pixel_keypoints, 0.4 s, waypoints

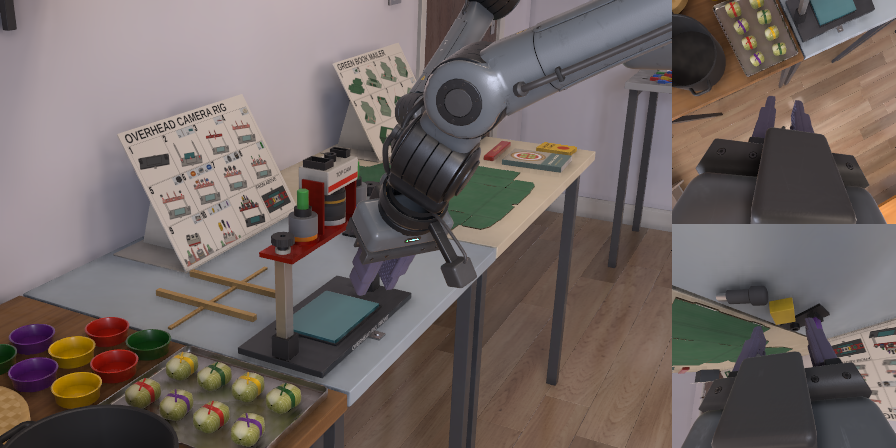R 114 -20 1877, -27 60 76, -88 16 -44, 58. L 43 60 980, -25 59 77, 90 -15 41, 25. Base. Camera 1480, 0 -93 -35

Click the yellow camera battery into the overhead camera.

R568456505 B500500500
